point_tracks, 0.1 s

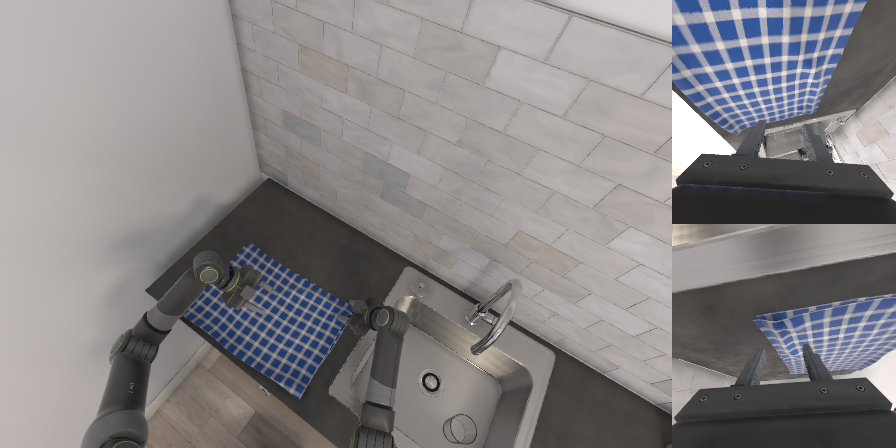R 35 268 1067, -54 8 84, -63 63 -46, 53. L -200 222 996, 59 54 60, 55 -81 19, 53. Camera 1267, 6 -56 -83
0: (370.4, 315.5, 0.966)
1: (353.4, 301.3, 1.084)
2: (338.9, 318.7, 1.050)
10: (233.9, 281.8, 0.924)
11: (273.1, 289.3, 1.003)
12: (258.2, 310.9, 0.989)

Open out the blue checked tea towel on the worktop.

0: (370.6, 315.5, 0.966)
1: (353.5, 301.2, 1.084)
2: (339.1, 318.6, 1.051)
10: (240.9, 295.4, 0.915)
11: (279.4, 304.4, 0.992)
12: (264.0, 326.6, 0.972)
